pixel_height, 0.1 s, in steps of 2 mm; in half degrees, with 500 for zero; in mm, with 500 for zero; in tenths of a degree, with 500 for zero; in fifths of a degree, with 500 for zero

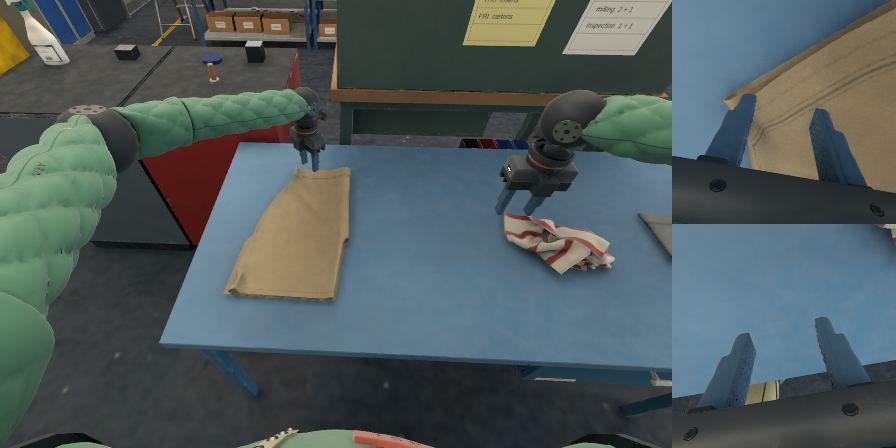R 376 488 444, 0 100 -1, 100 0 -4, 50. L -88 667 805, 1 100 -2, 69 -2 -72, 45. Base. Head 0 50. Camera 1521, 0 77 64, 100 0 0

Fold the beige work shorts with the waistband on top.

R514207516 L312163427500519500507 B500500500
